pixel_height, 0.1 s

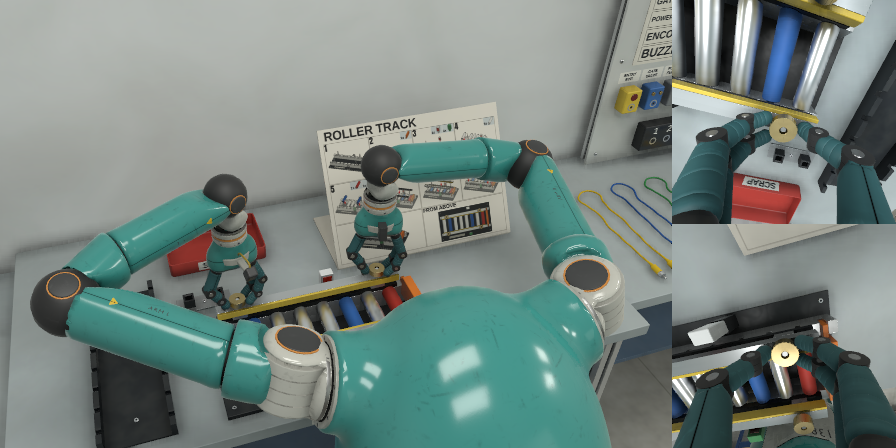R 82 892 996, 0 100 0, 99 0 15, 24, tips 0 -22 146, 12 20 147, -12 20 147. L -179 892 908, -1 100 1, -86 0 -51, 27, tips 0 23 145, 12 -21 146, -12 -21 146. Base. Camera 1003, 0 62 78, 100 0 0

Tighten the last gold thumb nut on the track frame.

R375266111500500500484t500501500i500497500m500499500 L236297111500500500496t500499500i500503500m500504500 B500500500
